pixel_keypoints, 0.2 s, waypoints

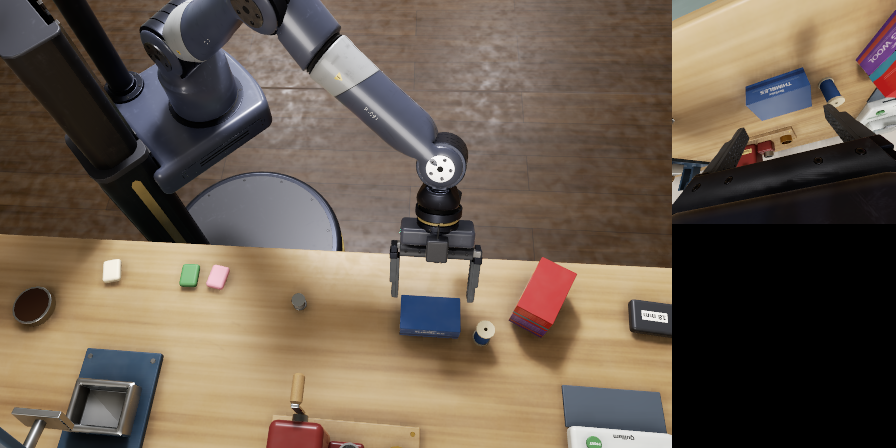R 157 109 888, 1 90 43, 99 5 -13, 110. Camera 934, -8 -46 -88

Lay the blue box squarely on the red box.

R599517521
